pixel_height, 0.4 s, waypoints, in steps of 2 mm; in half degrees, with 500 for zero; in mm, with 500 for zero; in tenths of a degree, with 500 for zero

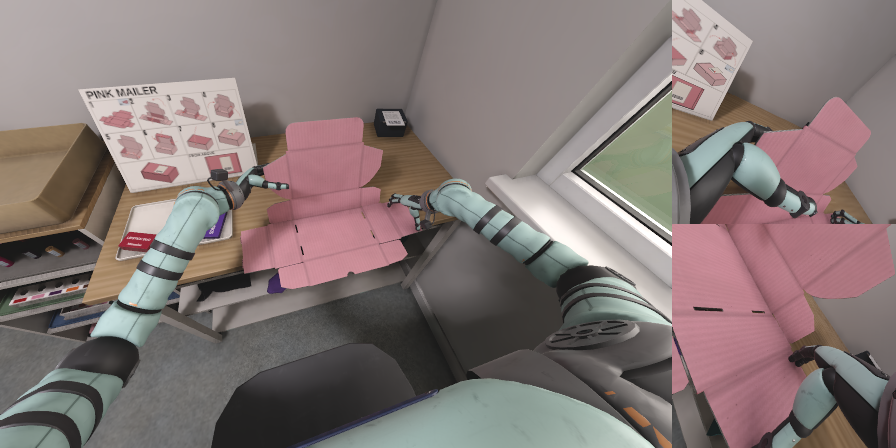R 236 565 452, 2 100 3, -60 -1 80, 81, tips 11 -22 97, 18 99 97, 3 102 96. L -121 384 427, 96 17 24, 27 -17 -95, 71, tips 13 2 105, 18 -82 105, 3 -81 105. Base. Camera 1369, 3 80 60, 100 -3 0

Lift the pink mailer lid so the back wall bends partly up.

R401218398499500500500t502507503i500497501m500497501 L282176493501502501499t500500500i500501500m500500500 B500500500
